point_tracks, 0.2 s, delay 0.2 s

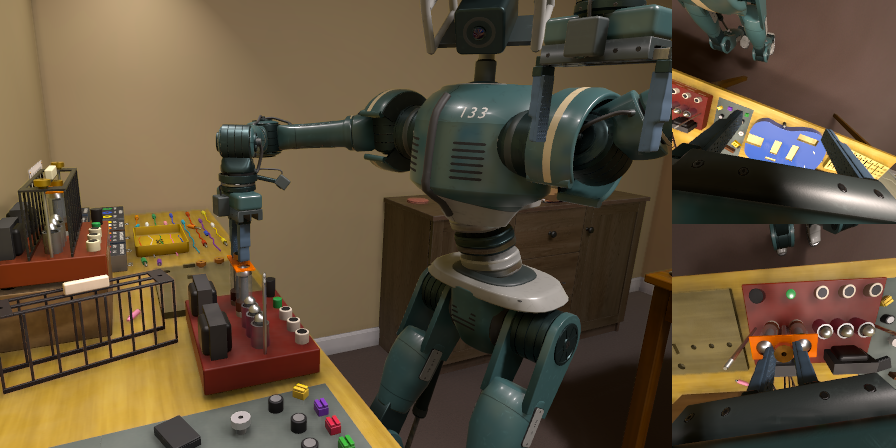R -183 54 906, -2 97 25, 54 22 -81, 25. L 272 -96 511, -3 97 25, 56 22 -80, 110. Base. Camera 437, 2 -97 -25
0: (237.4, 189.3, 0.876)
1: (234.8, 248.2, 0.924)
2: (243.7, 254.5, 0.888)
10: (606.9, 14.0, 0.481)
11: (654.2, 138.9, 0.459)
12: (534.2, 130.2, 0.563)
base: (0.000, 0.000, 0.000)

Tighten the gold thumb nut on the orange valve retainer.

0: (237.0, 189.8, 0.877)
1: (241.2, 250.2, 0.916)
2: (236.2, 253.3, 0.897)
10: (606.4, 14.0, 0.481)
11: (653.7, 138.8, 0.459)
12: (533.8, 130.2, 0.563)
